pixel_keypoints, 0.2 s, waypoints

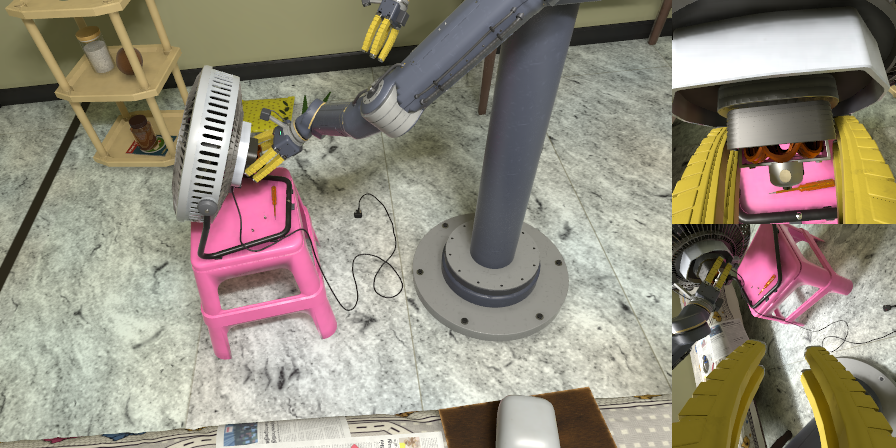R 110 -506 1550, -42 88 22, 43 -2 90, 41. L -234 -175 1447, -81 41 42, -3 -75 66, 96. Camera 1589, -10 -66 -74

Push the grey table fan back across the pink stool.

R553189500533244503538250498 L449374500419382503415428497
